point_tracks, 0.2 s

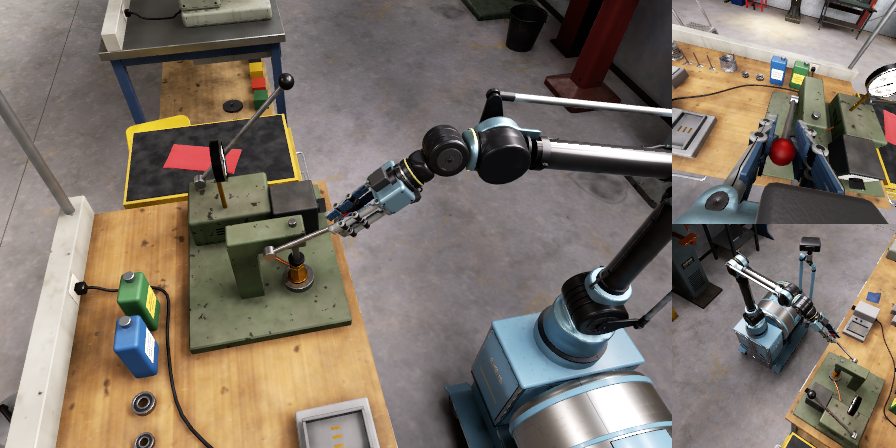R 10 -4 981, -77 53 35, -20 -73 65, 27. Camera 1059, 0 -65 -76
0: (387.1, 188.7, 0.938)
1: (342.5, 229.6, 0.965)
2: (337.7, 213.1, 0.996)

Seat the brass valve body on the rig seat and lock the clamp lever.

0: (393.6, 202.6, 0.972)
1: (348.7, 239.1, 1.000)
2: (345.0, 226.3, 1.024)
